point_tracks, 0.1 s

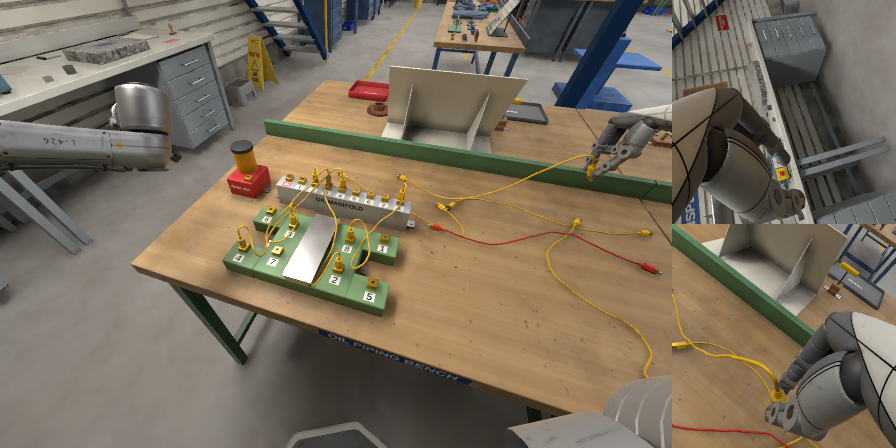R 530 -115 540, -18 73 66, 10 -66 75, 2, tips 16 37 135, 17 62 137, 7 49 68, -11 47 59. L -509 -183 610, -86 41 32, 9 72 -69, 16, tips 15 -28 134, 16 -73 136, 7 -47 80, -11 -43 71. Base. Head -9 46. Camera 536, 0 -69 -72
0: (651.4, 106.8, 0.460)
1: (597.9, 169.3, 0.532)
2: (591.1, 163.9, 0.548)
3: (0.016, 0.037, 0.135)
4: (0.017, 0.062, 0.137)
5: (0.007, 0.049, 0.068)
6: (-0.011, 0.047, 0.059)
10: (147.5, 115.7, 0.573)
11: (110.9, 147.7, 0.598)
12: (118.4, 139.8, 0.623)
13: (0.015, -0.028, 0.134)
14: (0.016, -0.073, 0.136)
15: (0.007, -0.047, 0.080)
16: (-0.011, -0.043, 0.071)
base: (0.000, 0.000, 0.000)
head: (-0.151, 0.801)

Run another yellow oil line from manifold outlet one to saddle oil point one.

0: (632.8, 103.0, 0.470)
1: (582.8, 164.8, 0.542)
2: (576.8, 160.1, 0.557)
3: (0.019, 0.057, 0.128)
4: (0.020, 0.042, 0.129)
6: (-0.011, 0.047, 0.060)
10: (147.4, 115.7, 0.573)
11: (110.9, 147.7, 0.598)
12: (118.3, 139.9, 0.623)
15: (0.007, -0.047, 0.079)
base: (0.000, -0.003, -0.024)
